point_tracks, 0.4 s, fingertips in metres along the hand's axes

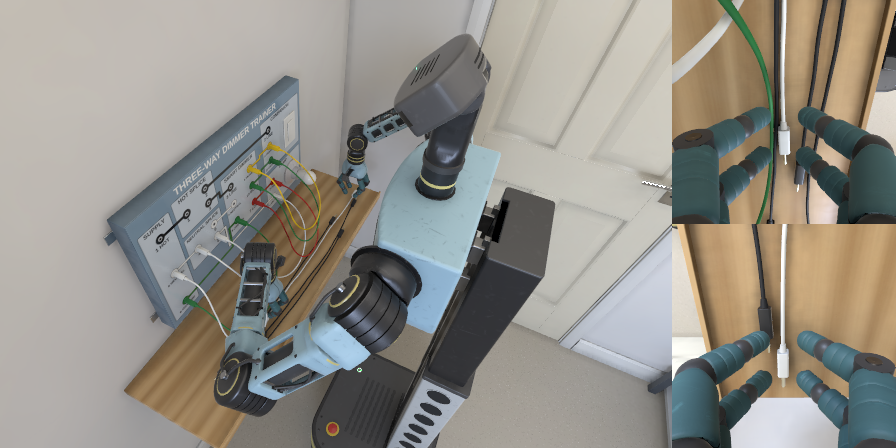R 59 -122 1434, -5 67 74, -90 -35 26, 20, tips 19 -18 131, 19 18 131, -19 18 131, -19 -18 131. L -184 224 1099, -4 67 74, 90 35 -27, 20, tips 19 18 131, 19 -18 131, -19 -18 131, -19 18 131. Base. Camera 1016, 5 -68 -74
0: (354.3, 162.1, 1.345)
1: (356.7, 190.4, 1.428)
2: (346.4, 186.7, 1.439)
3 thumb: (0.019, -0.018, 0.131)
4 index: (0.019, 0.018, 0.131)
5 middle: (-0.019, 0.018, 0.131)
6 ring: (-0.019, -0.018, 0.131)
10: (263.5, 280.2, 1.010)
11: (273.7, 308.2, 1.093)
12: (261.3, 302.3, 1.104)
13 thumb: (0.019, 0.018, 0.131)
14 index: (0.019, -0.018, 0.131)
15 middle: (-0.019, -0.018, 0.131)
16 ring: (-0.019, 0.018, 0.131)
base: (0.000, 0.000, 0.000)

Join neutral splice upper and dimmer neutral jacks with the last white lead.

0: (355.4, 163.1, 1.352)
1: (357.8, 191.6, 1.434)
2: (346.9, 188.5, 1.443)
3 thumb: (0.019, -0.019, 0.132)
5 middle: (-0.019, 0.019, 0.132)
10: (266.9, 285.2, 1.013)
11: (272.1, 309.9, 1.103)
12: (261.6, 304.6, 1.109)
13 thumb: (0.019, 0.015, 0.130)
14 index: (0.019, -0.014, 0.130)
15 middle: (-0.019, -0.014, 0.130)
16 ring: (-0.019, 0.015, 0.130)
